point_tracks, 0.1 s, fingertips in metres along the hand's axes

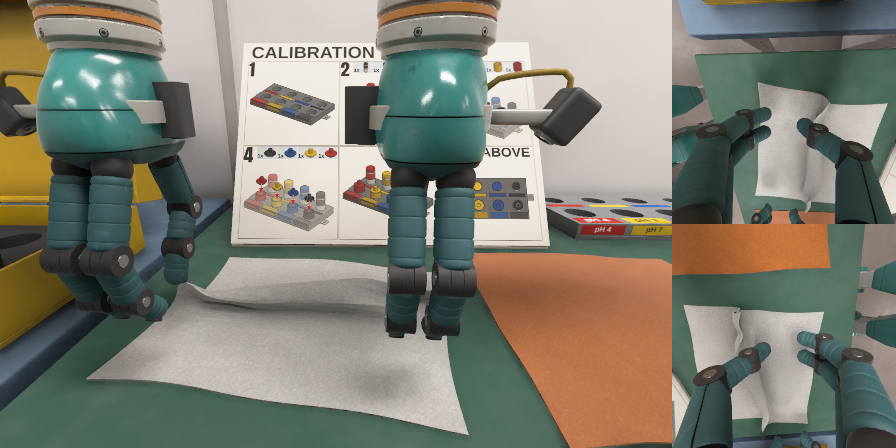R 52 49 220, 1 94 34, -10 34 -93, 29, tips 0 -24 145, 12 22 146, -12 23 146. L -130 41 234, 0 94 34, 10 -34 94, 28, tips 0 23 146, 12 -22 147, -12 -22 147. Base. Head 0 20. Camera 997, 0 -94 -34
0: (426.7, 108.4, 0.179)
1: (406.9, 276.5, 0.243)
2: (415.5, 315.9, 0.197)
3 thumb: (0.000, -0.024, 0.145)
4 index: (0.012, 0.022, 0.146)
5 middle: (-0.012, 0.023, 0.146)
10: (119.0, 103.6, 0.193)
11: (174.6, 264.7, 0.256)
12: (133.3, 297.9, 0.211)
13 thumb: (0.000, 0.023, 0.146)
14 index: (0.012, -0.022, 0.147)
15 middle: (-0.012, -0.022, 0.147)
base: (0.000, 0.000, 0.000)
head: (-0.001, 0.350)

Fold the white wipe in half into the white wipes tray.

0: (431.4, 108.5, 0.156)
1: (409.7, 293.8, 0.220)
2: (415.5, 343.6, 0.175)
3 thumb: (0.000, -0.024, 0.146)
4 index: (0.012, 0.023, 0.147)
10: (96.5, 103.2, 0.179)
11: (162.9, 273.6, 0.242)
12: (111.7, 311.0, 0.197)
15 middle: (-0.012, -0.022, 0.146)
